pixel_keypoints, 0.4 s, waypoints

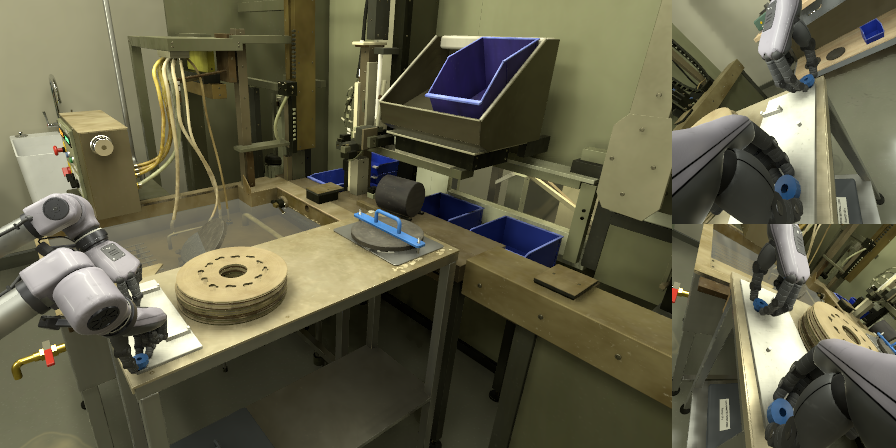R -360 244 790, -1 91 41, 3 -41 91, 22, tips 15 26 124, 22 63 126, 5 64 125, -11 40 60, -27 37 54. L -466 177 937, -2 92 40, -93 -17 34, 23, tips 15 -27 124, 22 -64 125, 5 -65 125, -11 -40 59, -27 -38 55. Base. Camera 578, 2 -91 -41

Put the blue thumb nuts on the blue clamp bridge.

R290598485299690495306674478t501514496i499492498m500492497r500501497l500501498 L273530491280602489289607495t501487496i499507498m500508497r500499498l500499498 B500500500
